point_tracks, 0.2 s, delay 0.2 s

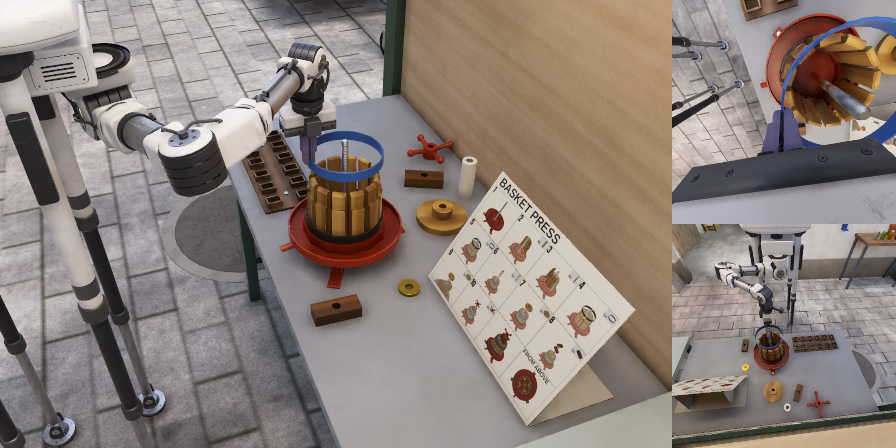R -59 -144 1393, 0 77 64, 94 -21 26, 3. Base. Camera 1798, -1 -77 -64
0: (306.3, 107.2, 1.316)
1: (302.6, 157.2, 1.390)
2: (312.5, 155.3, 1.396)
base: (0.000, 0.000, 0.000)

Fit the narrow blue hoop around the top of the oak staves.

0: (305.9, 119.7, 1.336)
1: (303.3, 168.2, 1.410)
2: (312.0, 166.4, 1.415)
